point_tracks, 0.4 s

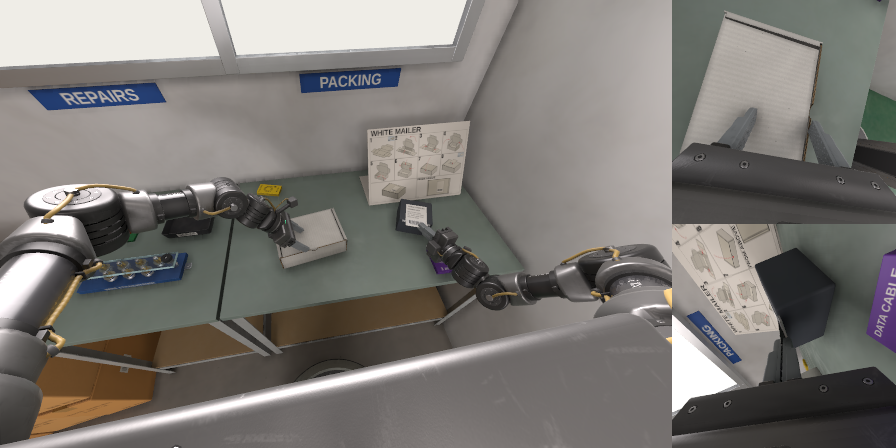R 305 12 792, -39 -60 70, -5 77 63, 0. L -113 50 751, 53 41 74, 31 72 -62, 73. Base. Head -10 52. Camera 714, 0 -62 -79
0: (446.1, 249.5, 0.707)
1: (422.0, 224.1, 0.785)
2: (420.3, 228.5, 0.798)
10: (275.2, 223.4, 0.663)
11: (304.5, 248.9, 0.723)
12: (298.4, 227.9, 0.780)
base: (0.000, 0.000, 0.000)
head: (-0.176, 0.909)

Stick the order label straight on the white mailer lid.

0: (451.5, 248.0, 0.657)
1: (424.8, 221.5, 0.736)
2: (423.0, 226.3, 0.748)
10: (274.3, 215.1, 0.649)
11: (301.0, 238.8, 0.722)
12: (297.2, 226.0, 0.758)
